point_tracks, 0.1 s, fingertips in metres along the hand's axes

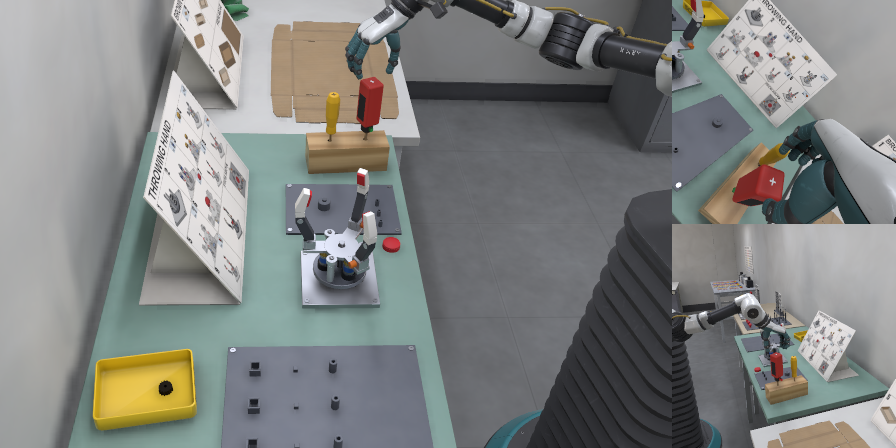R 84 -336 1537, -7 75 65, -94 17 -29, 57, tips 15 11 124, 21 83 126, 4 83 125, -13 83 122, -28 85 109. Base. Camera 1013, 6 -75 -66
0: (379.3, 17.4, 1.459)
1: (389.3, 67.4, 1.548)
2: (356.8, 71.0, 1.526)
3 thumb: (0.015, 0.011, 0.124)
4 index: (0.021, 0.083, 0.126)
5 middle: (0.004, 0.083, 0.125)
6 ring: (-0.013, 0.083, 0.122)
7 little: (-0.028, 0.085, 0.109)
base: (0.000, 0.000, 0.000)

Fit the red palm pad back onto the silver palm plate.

0: (379.3, 17.5, 1.459)
1: (390.4, 67.3, 1.549)
2: (355.8, 71.2, 1.525)
3 thumb: (0.015, -0.002, 0.125)
4 index: (0.017, 0.098, 0.126)
5 middle: (0.005, 0.057, 0.107)
6 ring: (-0.012, 0.056, 0.110)
7 little: (-0.025, 0.067, 0.108)
